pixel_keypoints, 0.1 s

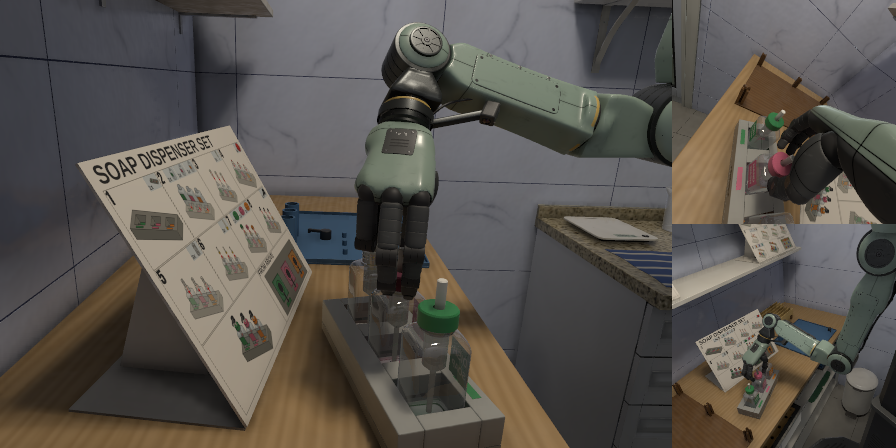R 75 52 538, -4 96 28, -26 26 -93, 48, tips 20 23 148, 31 89 150, 9 90 150, -14 48 79. Base. Camera 341, 4 -96 -28

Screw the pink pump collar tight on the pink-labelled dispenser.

R572409500559552499571583504t500502500i500498500m500497500r500500500 B500500500
